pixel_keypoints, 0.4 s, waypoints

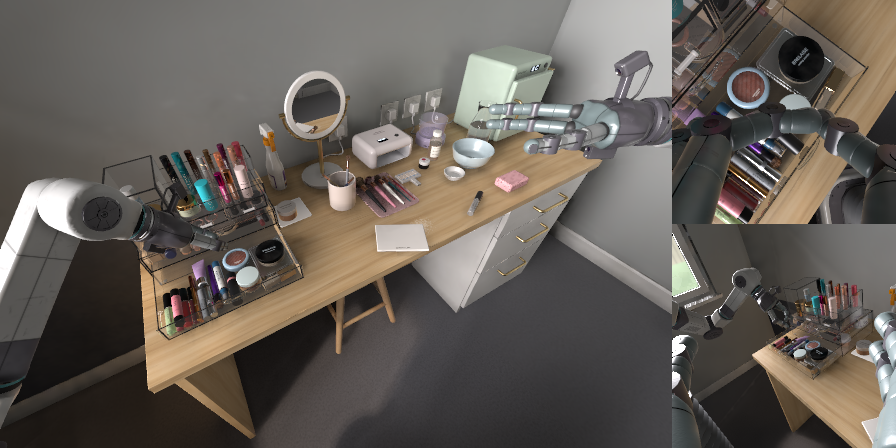R 249 -132 406, -99 0 17, 14 -54 83, 126, tips 0 -75 146, 12 74 147, -12 74 147. L -259 36 608, 33 24 91, 89 26 -38, 36, tips 0 28 145, 12 14 124, -12 -64 146. Camera 622, -5 -71 -70

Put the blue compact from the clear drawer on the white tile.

R774350500 L353531597398559587375546578i500500500m500500500
